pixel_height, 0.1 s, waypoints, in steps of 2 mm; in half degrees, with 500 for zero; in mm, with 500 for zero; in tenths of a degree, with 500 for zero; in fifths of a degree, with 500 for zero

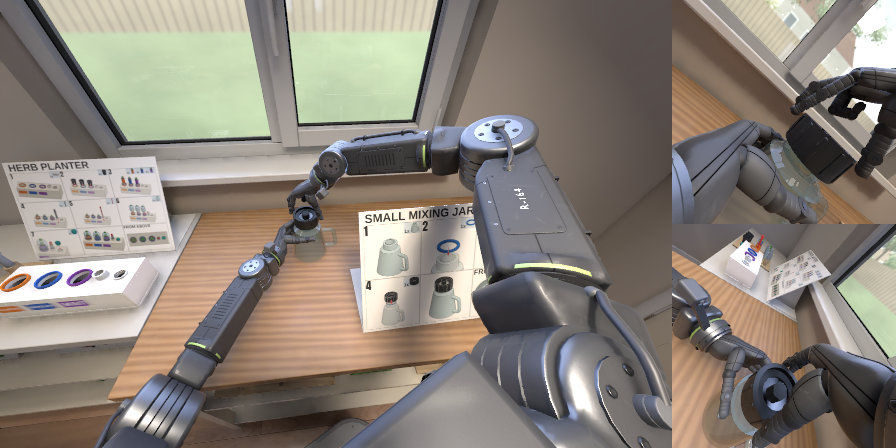R -86 416 497, 3 100 0, -93 3 37, 81, tips 13 -7 104, 20 87 105, 5 88 105, -9 35 48, -19 34 43. L -92 480 496, 88 7 47, 47 0 -88, 80, tips 14 10 103, 19 -82 105, 4 -84 106, -10 -86 103, -23 -88 85. Base. Head -29 43. Camera 1375, 0 68 73, 100 0 0

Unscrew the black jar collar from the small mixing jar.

R304212480501580502499t500498500i501503499m500502500r500498504l501498506 L305228447500500500485t498469501i499527500m499518500r501509502 B500500500 E501500
